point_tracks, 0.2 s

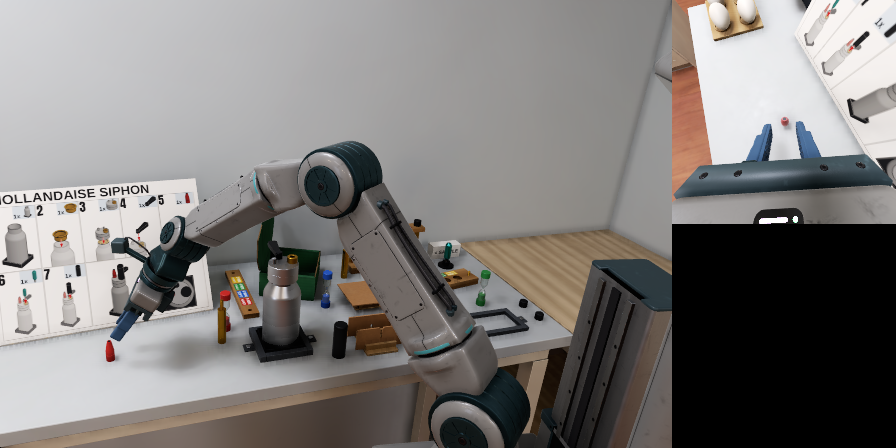R -403 193 1072, -61 74 27, -10 -41 91, 33. Base. Camera 689, 7 -92 -38
0: (154.0, 280.0, 1.040)
1: (116.8, 334.3, 1.048)
2: (123.6, 318.0, 1.097)
base: (0.000, 0.000, 0.000)

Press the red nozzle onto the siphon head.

0: (153.2, 284.8, 1.043)
1: (114.4, 337.8, 1.050)
2: (122.6, 322.1, 1.099)
